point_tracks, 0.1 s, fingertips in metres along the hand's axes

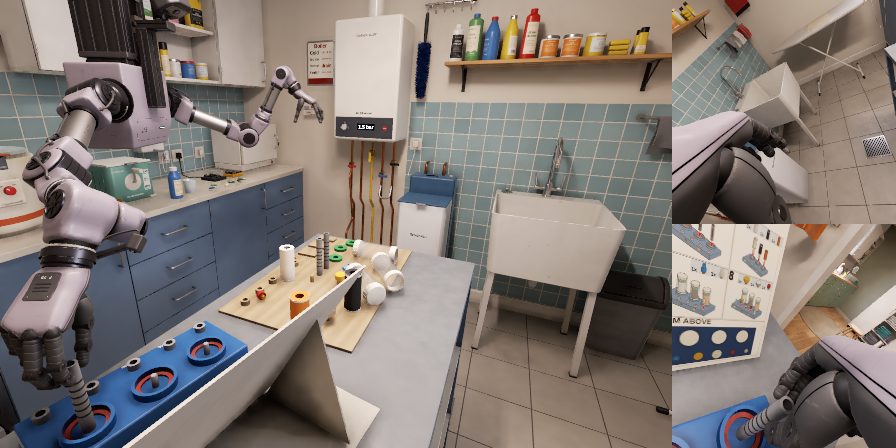R -363 198 472, -2 95 30, 7 31 -95, 23, tips 15 28 125, 22 66 125, 5 66 126, -11 40 64, -27 38 59. L -131 -484 1601, -1 94 33, -100 -1 -1, 96, tips 15 12 123, 26 -105 124, 5 -106 125, -16 -106 122, -40 -102 103. Base. Camera 496, 1 -94 -33
0: (51.0, 289.0, 0.435)
1: (81.2, 356.4, 0.492)
2: (60.6, 378.2, 0.452)
3 thumb: (0.015, 0.028, 0.125)
4 index: (0.022, 0.066, 0.125)
5 middle: (0.005, 0.066, 0.126)
6 ring: (-0.011, 0.040, 0.064)
7 little: (-0.027, 0.038, 0.059)
10: (306.7, 91.9, 1.562)
11: (294.6, 119.2, 1.601)
12: (319.5, 119.6, 1.602)
13 thumb: (0.015, 0.012, 0.123)
14 index: (0.026, -0.105, 0.124)
15 middle: (0.005, -0.106, 0.125)
16 ring: (-0.016, -0.106, 0.122)
17 little: (-0.040, -0.102, 0.103)
base: (0.000, 0.000, 0.000)

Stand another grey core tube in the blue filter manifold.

0: (49.7, 284.4, 0.433)
1: (80.0, 352.7, 0.490)
2: (59.5, 374.0, 0.450)
3 thumb: (0.016, 0.027, 0.124)
4 index: (0.022, 0.065, 0.125)
5 middle: (0.005, 0.065, 0.126)
6 ring: (-0.011, 0.040, 0.066)
